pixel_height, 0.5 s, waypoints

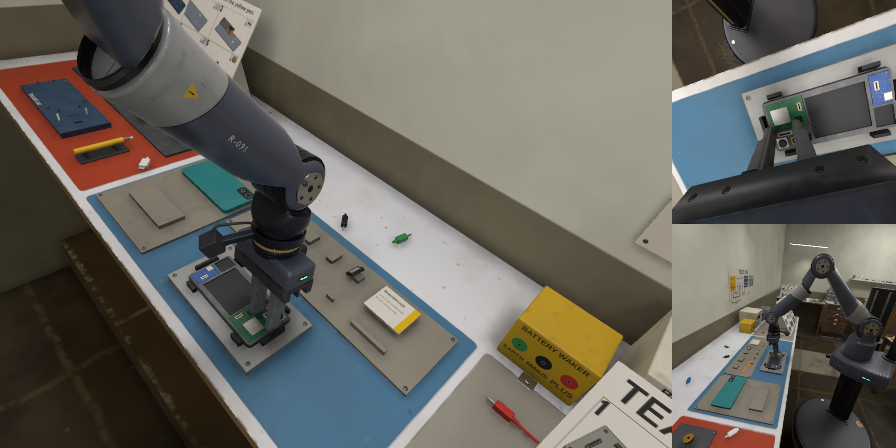R -34 493 357, -7 98 -16, -70 7 72, 26. Base. Camera 522, 9 65 75, 99 -14 0

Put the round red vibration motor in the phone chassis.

R278289055504525494492 B500500500
